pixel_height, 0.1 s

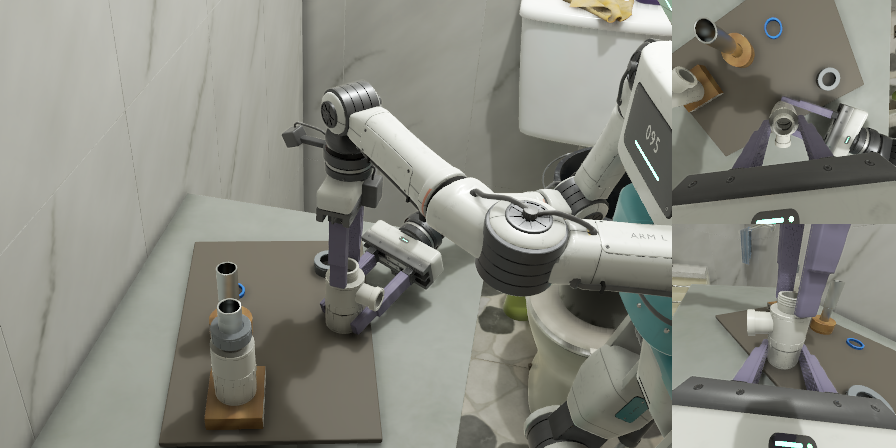R 26 825 918, -66 31 -68, -72 0 70, 54. L 26 733 920, 0 100 0, 32 0 95, 52. Base. Camera 852, 1 58 81, 100 -2 0

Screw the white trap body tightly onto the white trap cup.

R342314027500500500490 L344265120500448500500 B500500500
